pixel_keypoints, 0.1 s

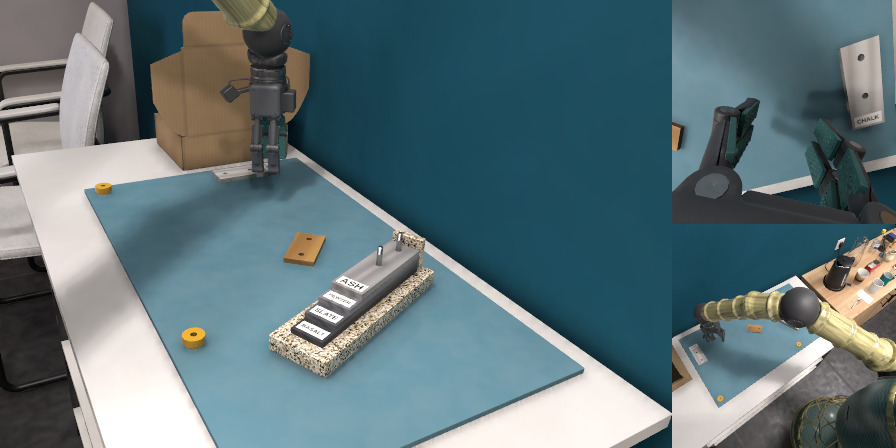R -126 -127 1190, -3 90 44, 8 -44 90, 67. Base. Camera 515, 5 -89 -45

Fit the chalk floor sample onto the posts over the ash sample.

R420304540425404541418382536 B500500500
